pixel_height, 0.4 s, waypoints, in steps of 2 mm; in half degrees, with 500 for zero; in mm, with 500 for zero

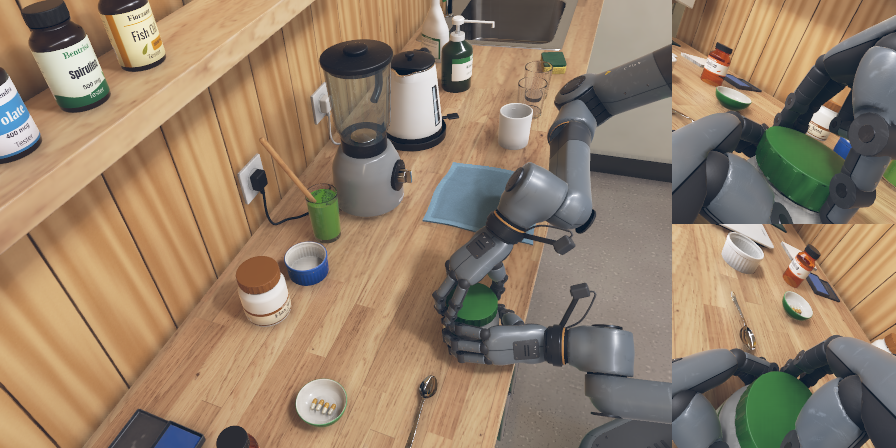R 154 730 612, -1 100 0, -93 0 -36, 81, tips 17 2 124, 29 103 125, 6 97 125, -13 40 64. L 150 772 610, -47 39 79, 88 15 45, 86, tips 20 10 123, 28 -93 125, 6 -93 126, -16 -90 121. Camera 1721, -7 65 76, 99 11 0

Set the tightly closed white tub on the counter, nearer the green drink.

R472302495500532500482t503542494i498477504m500478498r500500496 L469319474500500499485t500457503i498524499m500527495r500507500
